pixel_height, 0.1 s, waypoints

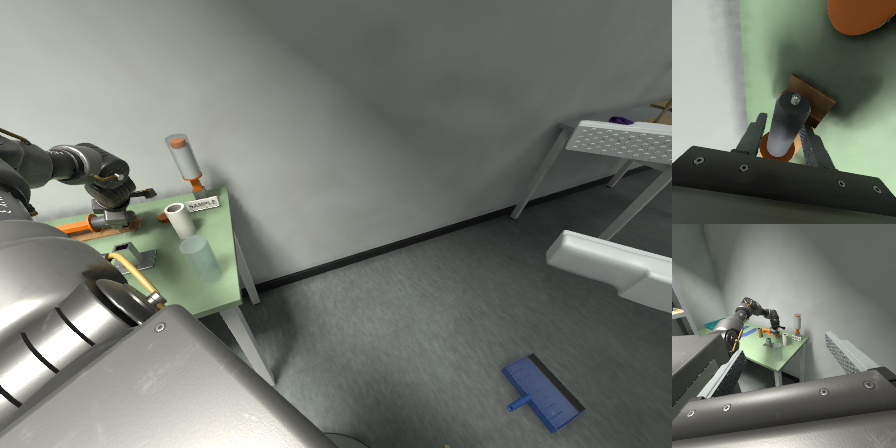R 157 84 130, -82 7 57, 56 -17 81, 110. L -684 497 587, -59 75 31, 30 56 -77, 47. Camera 536, 0 66 75, 100 0 0

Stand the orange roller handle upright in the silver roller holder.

R588184453500501500500 L116217039500500500460
